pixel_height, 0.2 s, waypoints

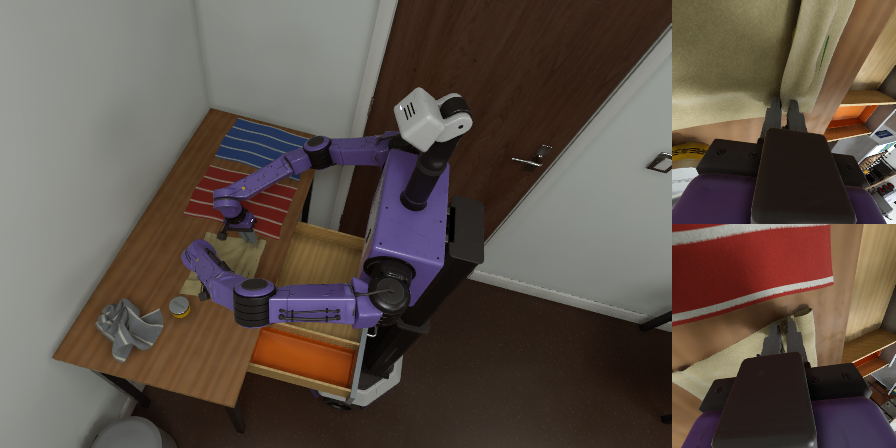R -134 1223 752, 33 94 -8, 92 -34 -20, 12. L -178 1221 547, 34 94 -7, 92 -34 -20, 12. Base. Camera 1365, 11 82 56, 99 -14 0

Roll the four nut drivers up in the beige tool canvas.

R249238143500500500505 L228290143499500501505 B500500500
